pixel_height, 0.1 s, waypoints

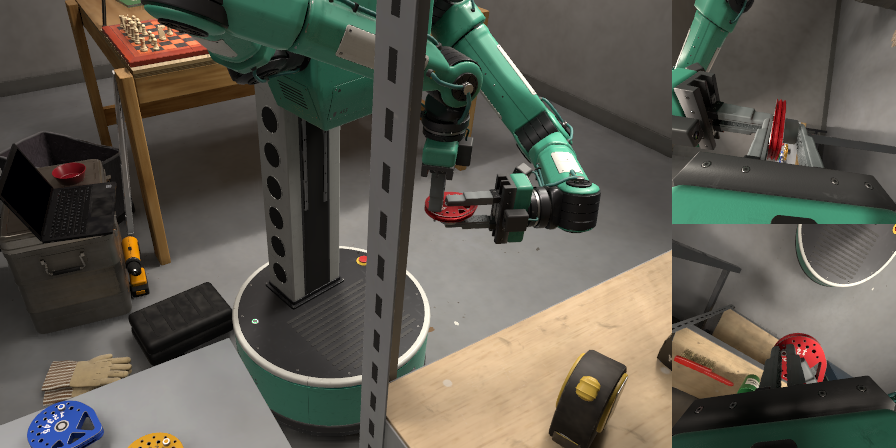R 163 525 804, 0 100 -2, 26 1 97, 8. L 194 553 815, -100 2 -5, 2 100 0, 32. Camera 666, 0 58 82, 100 0 0

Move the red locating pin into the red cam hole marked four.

R435202137501499500492 L452209116500500501468
